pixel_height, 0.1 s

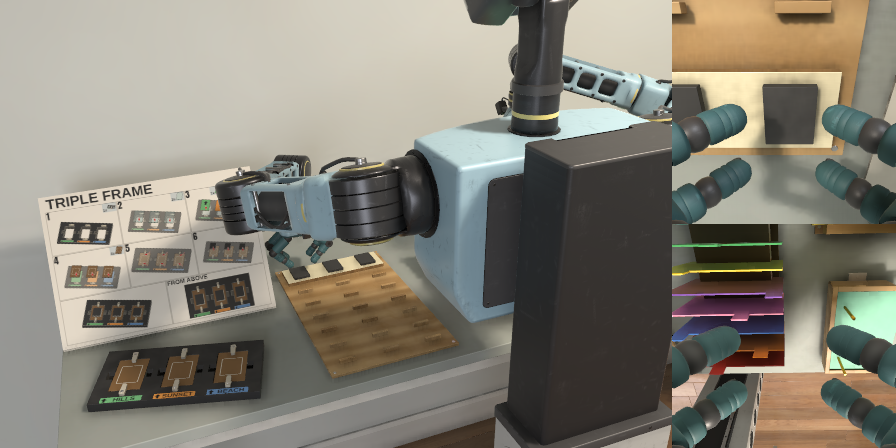R 345 486 1248, -1 100 0, 95 1 32, 45, tips 19 -30 115, 19 30 115, -19 30 115, -19 -30 115. L -116 693 1279, 0 100 0, -95 0 -32, 38, tips 19 27 111, 19 -27 111, -19 -27 111, -19 27 111. Base. Camera 726, -2 42 91, 100 5 0

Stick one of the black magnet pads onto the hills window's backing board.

R518170240500500500500i500499500m500500500r500500500 L299263032500500500501t500500500i500500500m500500500r500500500 B500500500
